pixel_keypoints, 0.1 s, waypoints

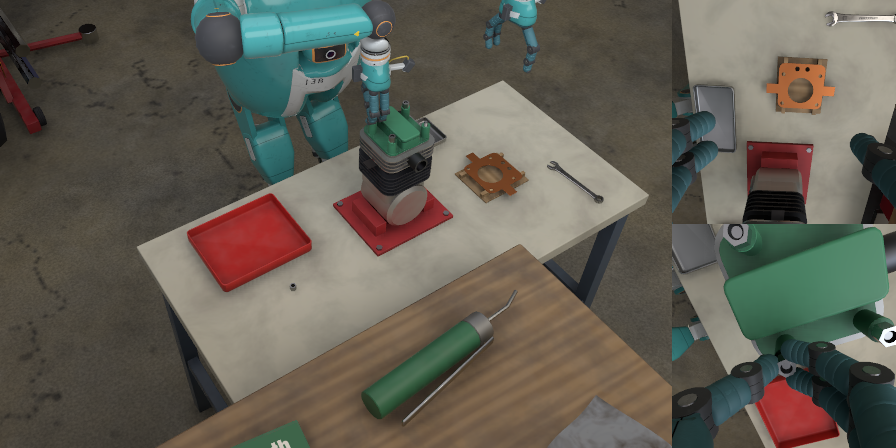R 78 -232 1640, 0 66 75, 30 71 -63, 2, tips 0 -11 145, 12 6 146, -12 9 146. L 387 -379 1714, 0 67 74, 55 62 -56, 95, tips 0 56 145, 12 -56 147, -12 -56 147. Base. Camera 1374, -1 -66 -75

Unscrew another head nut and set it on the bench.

R537267499533334497538338502t500514494i500493497m500491497 L681174500688263501656227499t500501500i500500500m500500500 B500500500
